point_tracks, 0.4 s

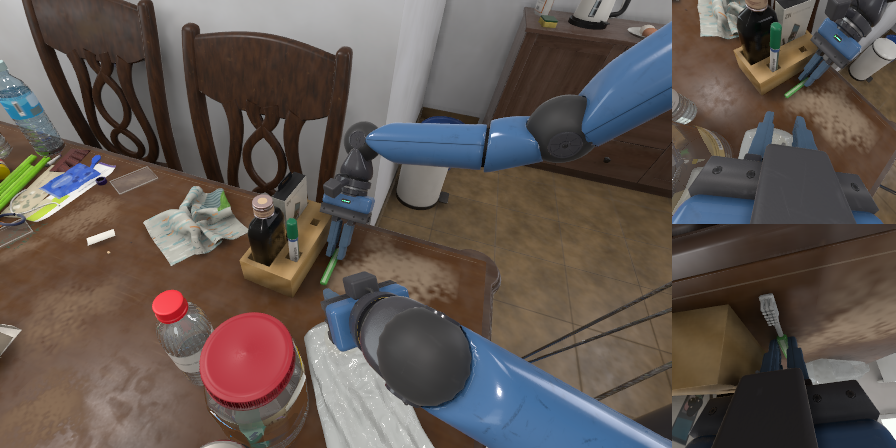R 1 55 695, -23 95 20, 94 27 -22, 13. L 10 105 497, -28 -2 96, 93 -24 26, 30. Base. Camera 558, 3 -69 -72
0: (349.6, 193.1, 0.671)
1: (328.0, 247.8, 0.699)
2: (343.1, 252.5, 0.692)
10: (373.7, 318.1, 0.382)
11: (357.5, 289.8, 0.504)
12: (326.0, 299.7, 0.490)
base: (0.000, 0.000, 0.000)

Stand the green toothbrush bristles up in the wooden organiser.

0: (356.9, 175.9, 0.634)
1: (334.6, 233.7, 0.666)
2: (344.4, 236.8, 0.664)
